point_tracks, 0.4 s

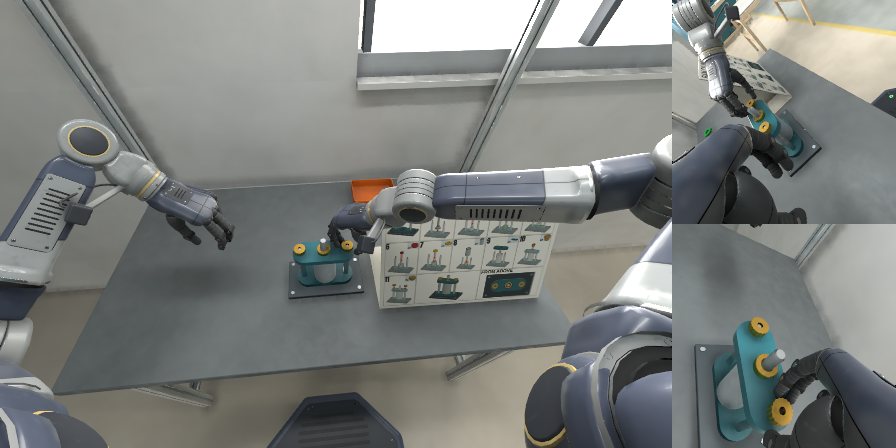R 28 51 604, 1 65 76, -81 -44 38, 34, tips 15 22 124, 24 71 125, 6 72 125, -10 40 66, -21 39 59. L -263 35 533, 0 64 77, -100 -6 5, 40, tips 15 -20 124, 24 -74 126, 6 -74 125, -10 -40 66, -21 -39 60. Base. Head -5 50. Camera 647, 0 -64 -77
0: (348.4, 209.5, 0.513)
1: (356.7, 250.1, 0.594)
2: (337.6, 239.3, 0.615)
3: (0.015, 0.022, 0.124)
4: (0.024, 0.071, 0.125)
5: (0.006, 0.072, 0.125)
6: (-0.010, 0.040, 0.066)
7: (-0.021, 0.039, 0.059)
10: (181.7, 198.3, 0.441)
11: (194.2, 238.7, 0.535)
12: (222.0, 240.6, 0.532)
13: (0.015, -0.020, 0.124)
14: (0.024, -0.074, 0.126)
15: (0.006, -0.074, 0.125)
16: (-0.010, -0.040, 0.066)
17: (-0.021, -0.039, 0.060)
base: (0.000, 0.000, 0.000)
head: (-0.086, 0.872)

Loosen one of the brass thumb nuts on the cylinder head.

0: (348.5, 209.7, 0.513)
1: (351.2, 253.6, 0.589)
2: (342.2, 236.0, 0.621)
10: (181.9, 198.2, 0.442)
11: (194.4, 238.6, 0.535)
12: (222.3, 240.5, 0.532)
14: (0.023, -0.074, 0.126)
15: (0.006, -0.074, 0.126)
16: (-0.010, -0.040, 0.067)
17: (-0.021, -0.039, 0.059)
